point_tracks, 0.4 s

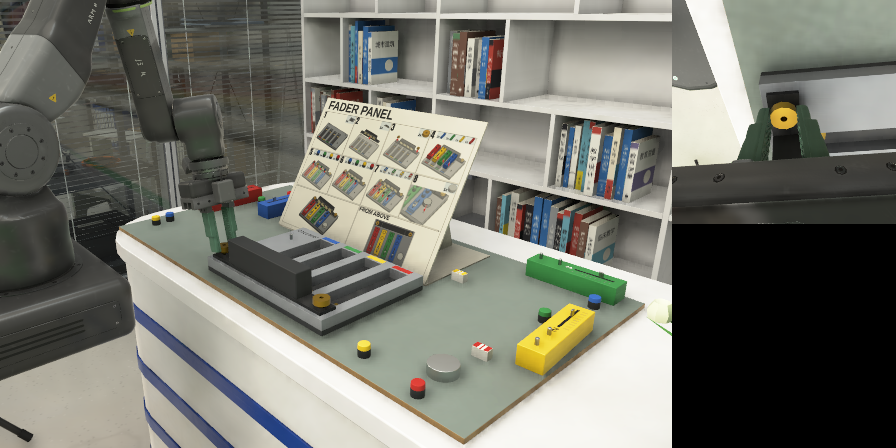R -201 34 1075, 15 97 19, 74 -24 63, 24. Base. Camera 465, -1 -94 -34
0: (210.3, 176.2, 1.052)
1: (212.2, 245.2, 1.061)
2: (233.3, 238.9, 1.089)
base: (0.000, 0.000, 0.000)

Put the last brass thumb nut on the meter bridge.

0: (210.5, 176.3, 1.053)
1: (209.9, 246.0, 1.059)
2: (235.9, 238.3, 1.093)
